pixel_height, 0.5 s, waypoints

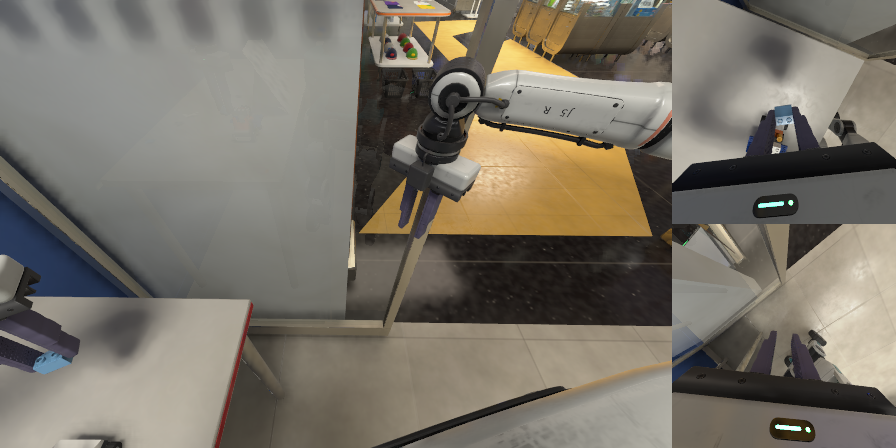R 152 386 354, -1 100 0, 70 0 -71, 28. L -394 385 115, 0 100 0, 89 0 45, 31. Base. Head -15 47. Camera 564, 0 73 68, 100 0 0

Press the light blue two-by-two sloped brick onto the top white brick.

R411225178500500499500 L048354179500500500469 B500500632 E501500
